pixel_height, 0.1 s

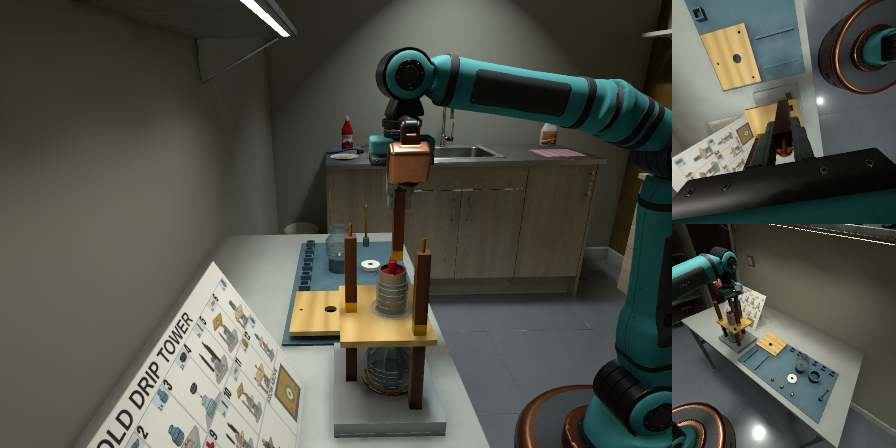R 114 217 735, 0 100 1, 100 0 0, 19. Camera 562, -1 33 94, 100 2 0

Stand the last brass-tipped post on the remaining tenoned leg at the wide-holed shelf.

R406216325499500500492
